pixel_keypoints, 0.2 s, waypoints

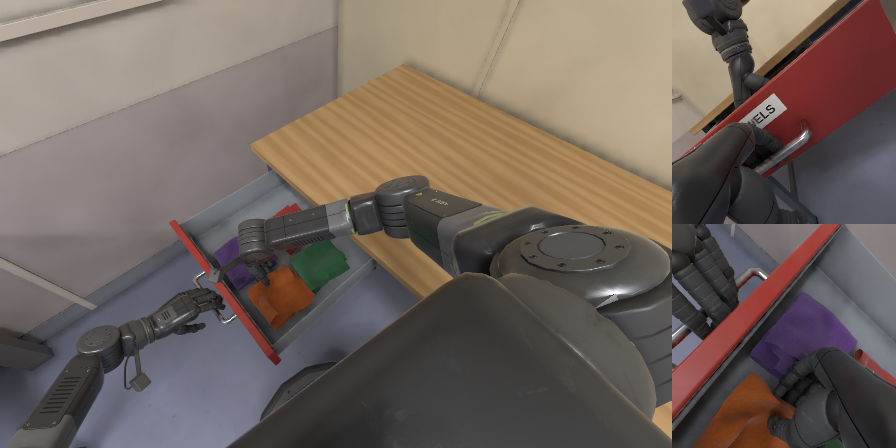R -197 150 768, 24 74 63, -67 -34 66, 19, tips 15 29 124, 21 64 125, 4 64 126, -13 64 122, -27 66 109. L -324 236 736, 30 28 91, -67 74 -1, 56, tips 15 -11 124, 21 -82 126, 4 -82 125, -13 -83 122, -28 -85 109. Base. Head -34 54. Camera 1415, 1 -57 -82

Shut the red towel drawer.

R408536483430587491421573495t500499500i500503500m500503500r500502500l499503500 L336636500363653500385617500t500500500i500500500m500500500r500501500l500500500 B500500500
